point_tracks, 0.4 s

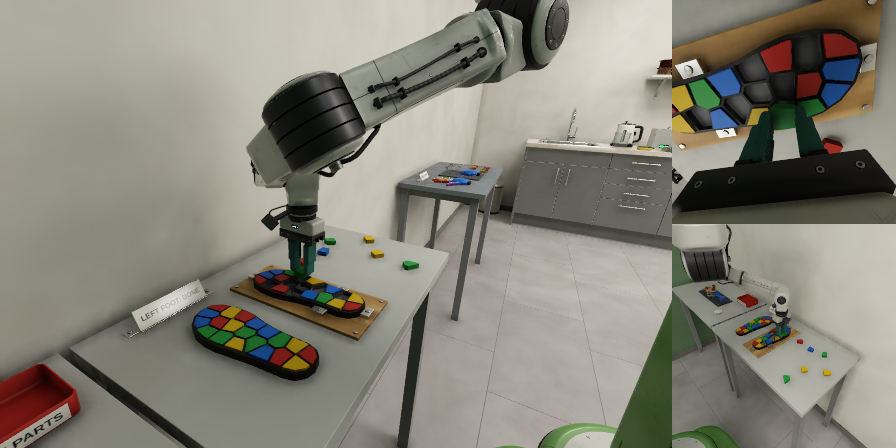R -80 100 788, -3 94 33, -83 -21 51, 30. Base. Camera 414, 3 -94 -33
0: (301.0, 217.3, 0.748)
1: (309.6, 268.5, 0.775)
2: (293.0, 262.7, 0.800)
base: (0.000, 0.000, 0.000)

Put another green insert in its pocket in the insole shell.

0: (300.7, 221.8, 0.752)
1: (304.2, 270.8, 0.787)
2: (297.6, 268.4, 0.797)
